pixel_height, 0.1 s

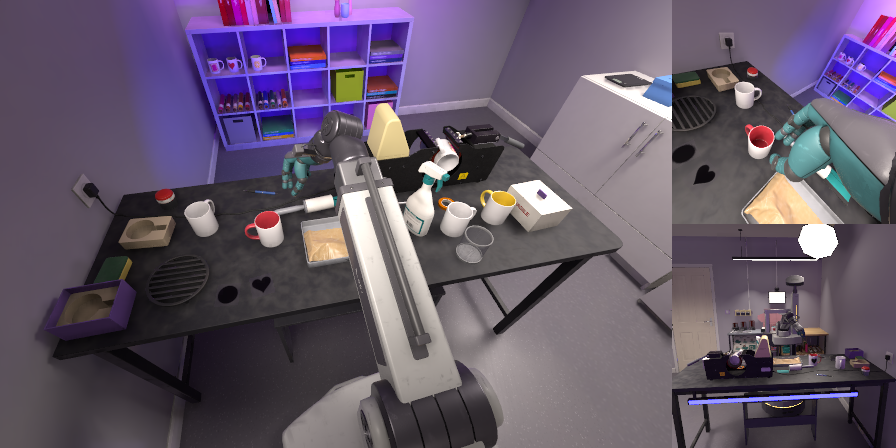R -118 491 569, -27 93 -24, -58 4 81, 22, tips 15 29 122, 23 66 123, 6 66 123, -9 31 78, -19 32 70. Base. Camera 757, 0 74 67, 100 0 0

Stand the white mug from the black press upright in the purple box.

R310172284494526505500t500500500m500501500r500500499l501500501 B500500500
